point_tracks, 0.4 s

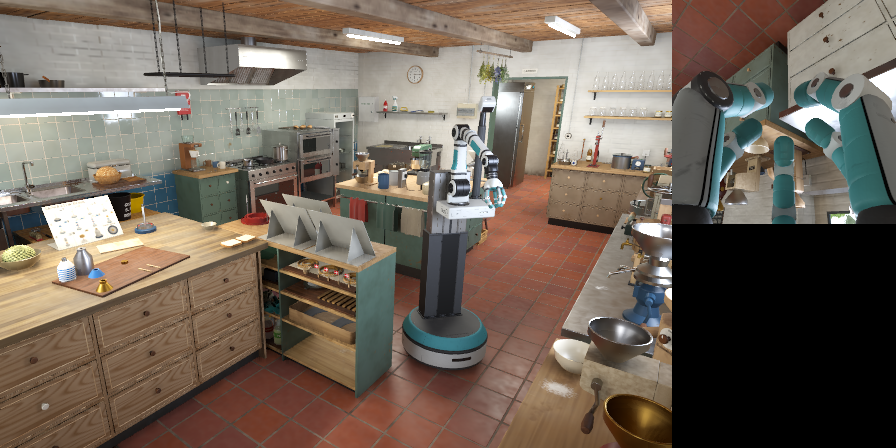R 889 -105 2409, 8 99 -11, 71 -13 -69, 37, tips 0 -27 147, 25 -9 147, 15 22 147, -16 21 147, -26 -8 147. Base. Camera 975, 0 -96 -30
0: (491.9, 183.1, 2.422)
1: (489.5, 205.0, 2.429)
2: (499.4, 203.4, 2.389)
3: (0.000, -0.027, 0.147)
4: (0.025, -0.009, 0.147)
5: (0.015, 0.022, 0.147)
6: (-0.016, 0.021, 0.147)
7: (-0.026, -0.008, 0.147)
base: (0.000, 0.000, 0.000)

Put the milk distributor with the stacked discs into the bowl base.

0: (491.9, 183.1, 2.422)
1: (489.5, 205.1, 2.429)
2: (499.5, 203.4, 2.389)
5: (0.016, 0.022, 0.147)
6: (-0.016, 0.022, 0.147)
base: (0.084, 0.008, -0.119)
